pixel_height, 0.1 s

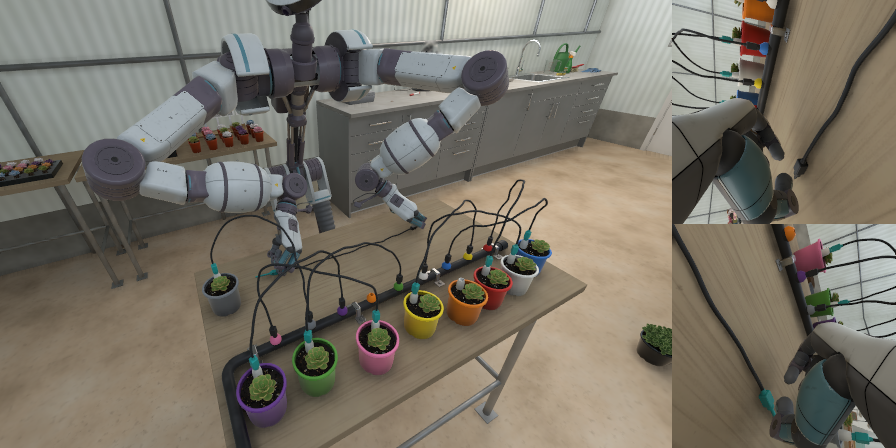R -204 605 699, -55 78 -29, 48 1 -88, 10, tips 24 37 133, 26 80 135, 9 54 93. L 278 605 943, 60 71 38, -54 -1 84, 10, tips 24 -36 133, 26 -79 136, 8 -54 93. Base. Camera 637, -2 54 84, 100 3 0

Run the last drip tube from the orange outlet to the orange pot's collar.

R272268024500494500499t500500501i500500500m500500500 L415222026500499500500t500501500i500500500
